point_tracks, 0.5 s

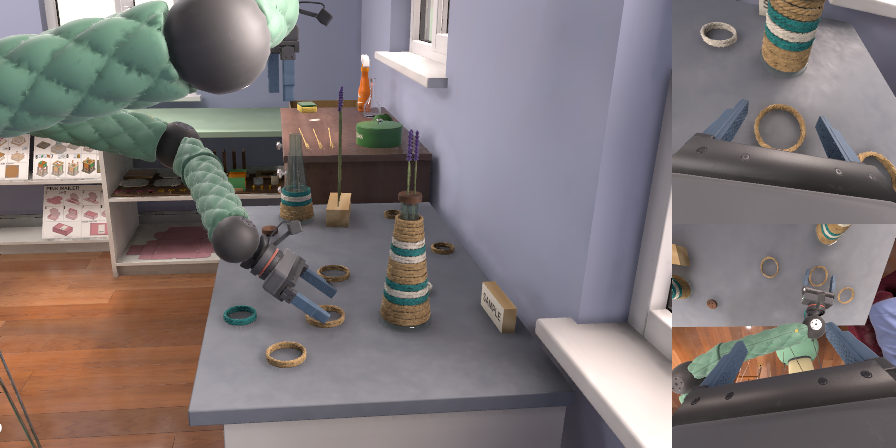R -105 -254 1212, -1 94 33, 31 31 -90, 110. L -19 149 1208, 81 58 10, -12 33 -94, 95. Base. Camera 574, 0 -94 -33
0: (278.4, 23.1, 1.173)
1: (272.4, 85.2, 1.271)
2: (288.1, 93.8, 1.154)
10: (273.2, 265.6, 1.197)
11: (320.8, 315.9, 1.155)
12: (329.0, 288.9, 1.262)
base: (0.000, 0.000, 0.000)

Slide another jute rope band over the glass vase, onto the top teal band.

0: (278.3, 23.2, 1.173)
1: (272.4, 85.2, 1.270)
2: (288.1, 93.8, 1.154)
10: (273.7, 274.6, 1.202)
11: (322.2, 321.3, 1.174)
12: (328.4, 300.4, 1.255)
